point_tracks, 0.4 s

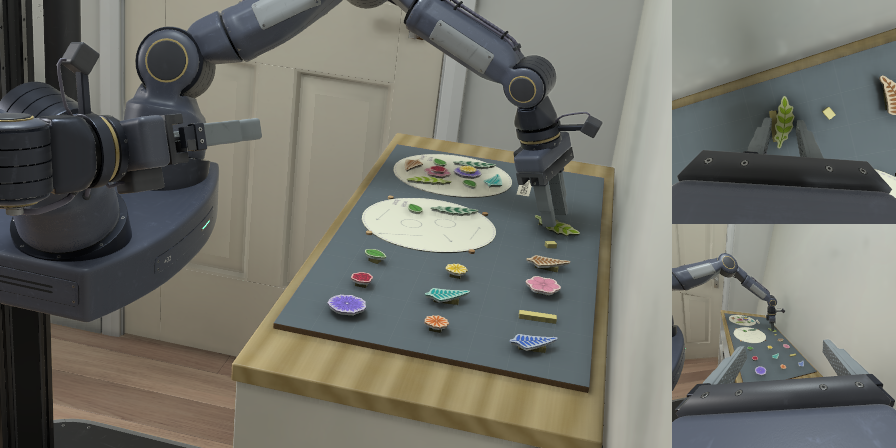R -127 -91 1064, 71 -16 68, 69 -4 -73, 110. L 353 -17 1668, 24 90 35, -57 42 -70, 35. Base. Camera 653, 8 -92 -39
0: (111.1, 147.0, 0.982)
1: (175.1, 140.7, 1.111)
2: (251.0, 128.3, 1.016)
10: (540.5, 143.1, 1.627)
11: (546.1, 219.5, 1.649)
12: (560.6, 205.2, 1.688)
base: (0.000, 0.000, 0.000)

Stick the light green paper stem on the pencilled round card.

0: (110.8, 146.9, 0.981)
1: (174.8, 140.8, 1.111)
2: (250.8, 128.2, 1.016)
10: (541.2, 147.3, 1.623)
11: (545.6, 223.1, 1.652)
12: (562.4, 207.9, 1.687)
